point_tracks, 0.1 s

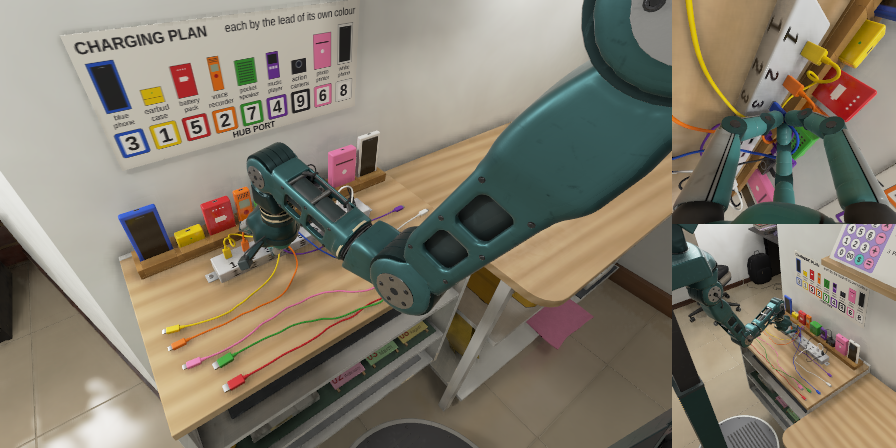R -157 19 762, -38 18 91, -40 -91 1, 4, tips 0 -10 151, 9 5 151, -9 5 151. Base. Camera 592, 1 -74 -67
0: (274.3, 221.7, 0.653)
1: (263.8, 236.9, 0.762)
2: (259.3, 226.6, 0.762)
3: (0.000, -0.010, 0.151)
4: (0.009, 0.005, 0.151)
5: (-0.009, 0.005, 0.151)
base: (0.000, 0.000, 0.000)

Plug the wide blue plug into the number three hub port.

0: (274.4, 222.2, 0.654)
1: (264.1, 237.9, 0.762)
2: (259.1, 226.4, 0.762)
3: (0.000, -0.012, 0.152)
4: (0.010, 0.006, 0.152)
5: (-0.011, 0.006, 0.152)
